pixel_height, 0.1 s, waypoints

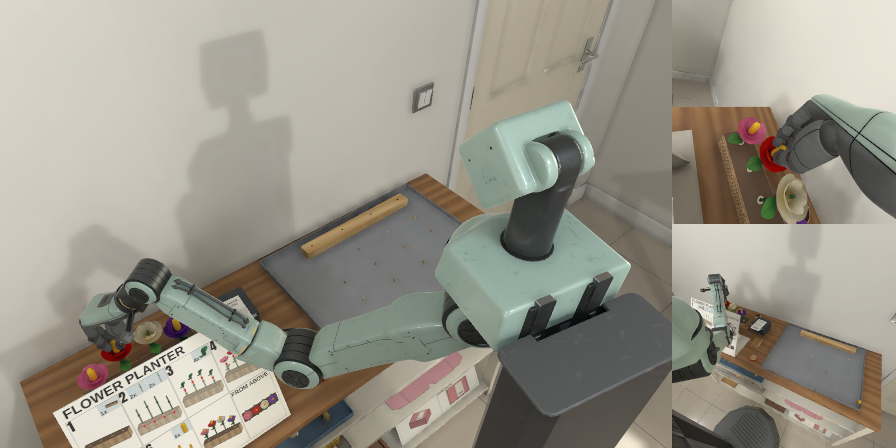R -508 1008 718, -5 100 5, -98 -6 19, 5, tips 19 43 149, 31 66 150, 8 69 150, -13 50 73. Base. Camera 1215, -1 67 74, 100 1 0

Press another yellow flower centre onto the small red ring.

R114343200500500500495t502519493i498492497m500490496r500500498 B500500500
